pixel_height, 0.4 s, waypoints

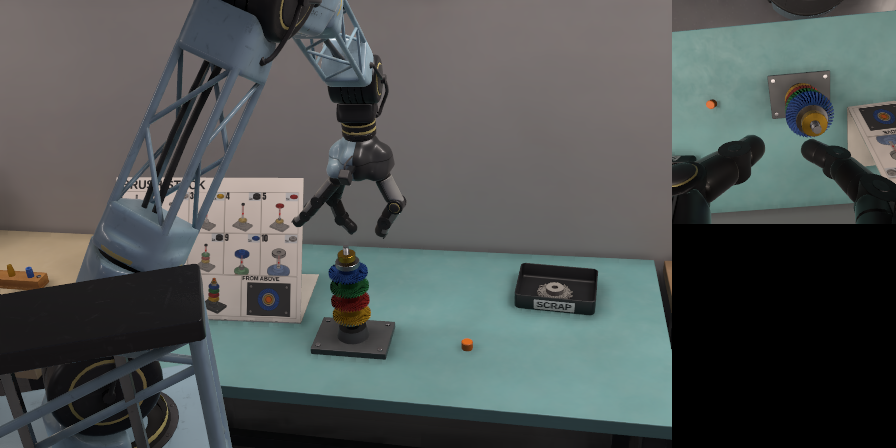R -4 709 1334, 0 100 0, -93 -1 36, 35, tips 0 -31 176, 30 121 161, 0 27 178, -30 122 160. Camera 975, -4 47 88, 100 8 0

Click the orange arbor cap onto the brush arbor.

R426245225500500499499t500501500i500501498m500501501r500504497
